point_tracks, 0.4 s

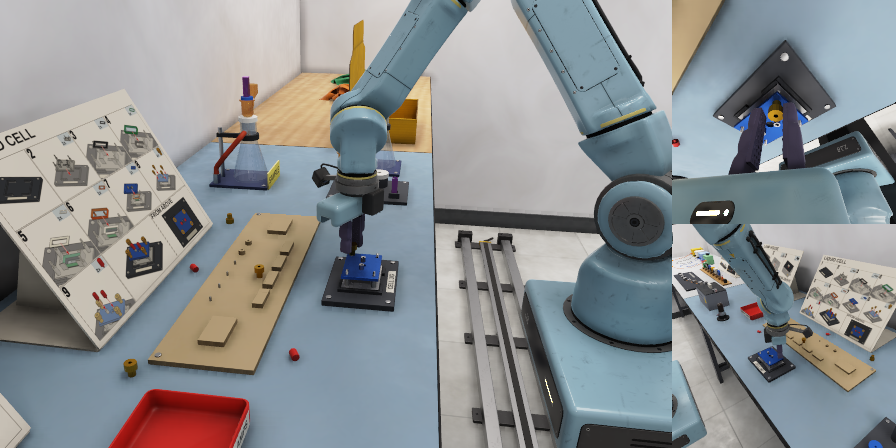R 32 26 935, -1 91 41, 61 -32 72, 20. Base. Camera 459, 1 -92 -40
0: (356.1, 169.7, 0.886)
1: (347.1, 243.2, 0.921)
2: (361.5, 235.0, 0.950)
base: (0.000, 0.000, 0.000)

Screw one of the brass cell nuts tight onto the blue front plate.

0: (355.5, 169.7, 0.886)
1: (349.1, 242.3, 0.924)
2: (358.4, 235.7, 0.947)
